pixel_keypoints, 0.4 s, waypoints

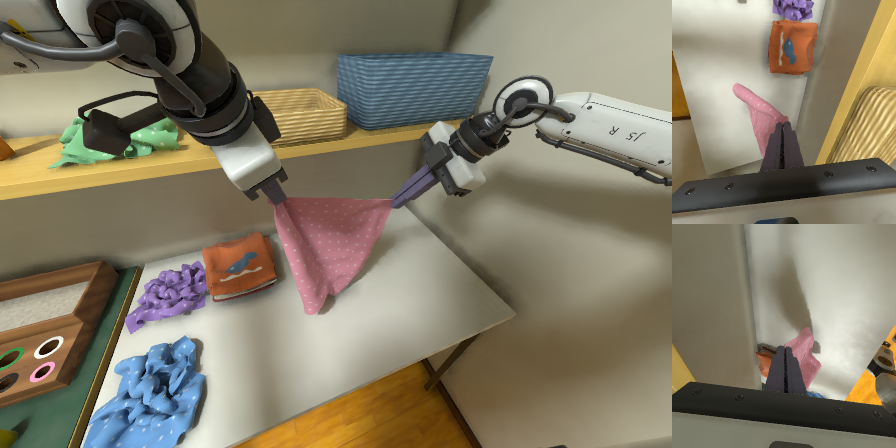R 138 -51 506, -47 46 75, 23 89 -40, 2. L -100 -50 373, 6 31 95, -57 -77 28, 3. Base. Head -12 40. Camera 1376, 0 -76 -64

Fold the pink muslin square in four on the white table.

R605375387562428436567445433 L409400540433449531441468530 B500500500
